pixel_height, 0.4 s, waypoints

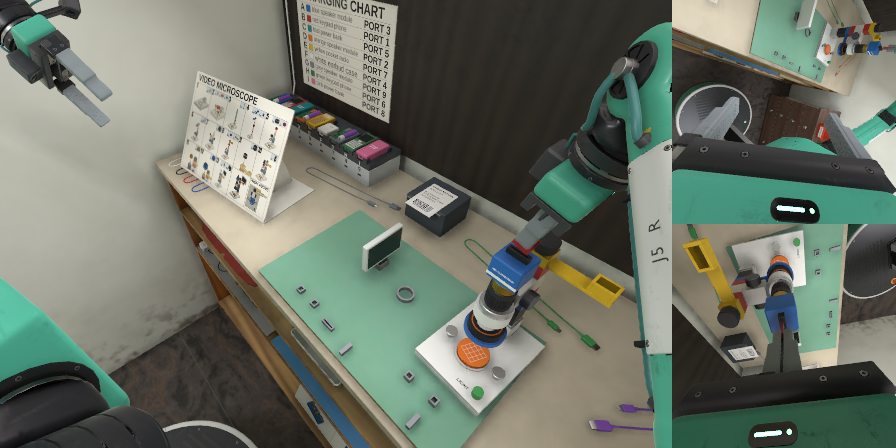R 225 311 308, -13 97 22, -80 3 -60, 1. L -384 245 552, 61 76 -22, 57 -62 -54, 110. Camera 651, -2 68 73, 100 3 0

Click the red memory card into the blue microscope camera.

R528238334500500500499 L099105406
